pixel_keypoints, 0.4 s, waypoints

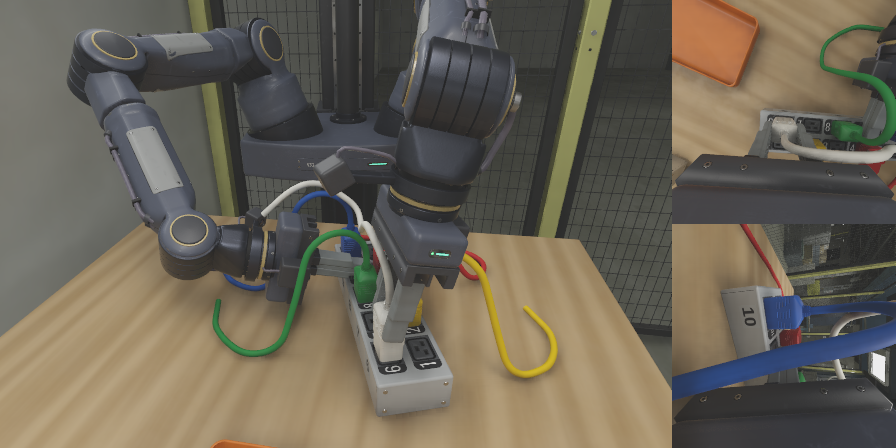R 34 59 588, 96 14 24, 24 -88 -41, 0. L 53 92 438, -18 88 43, -16 -46 87, 33. Camera 380, -2 -89 -46

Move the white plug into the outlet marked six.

R437558512521588515525571515 L582482505548631473554650538
